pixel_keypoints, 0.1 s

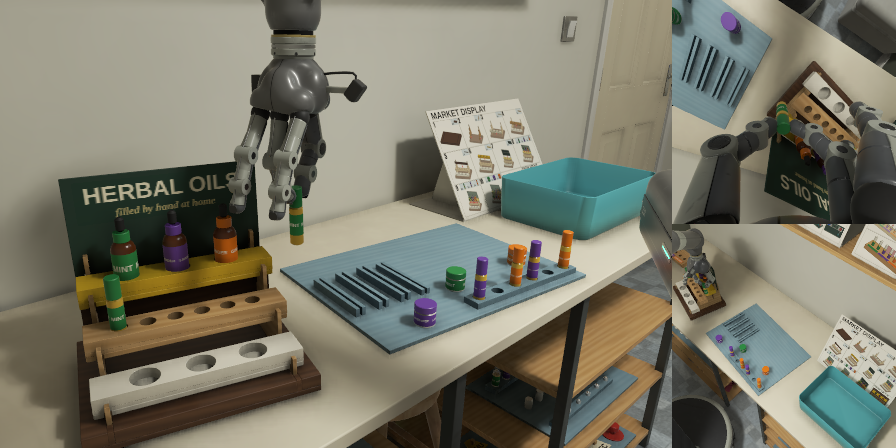R -59 -55 781, -2 95 32, -45 28 -85, 13, tips 0 -20 176, 30 94 177, 0 16 178, -30 95 176. Base. Camera 475, 0 -94 -34

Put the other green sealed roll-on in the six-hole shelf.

R426315455432446451425450464t500511496i500500500m500483493r500500500 B500500500
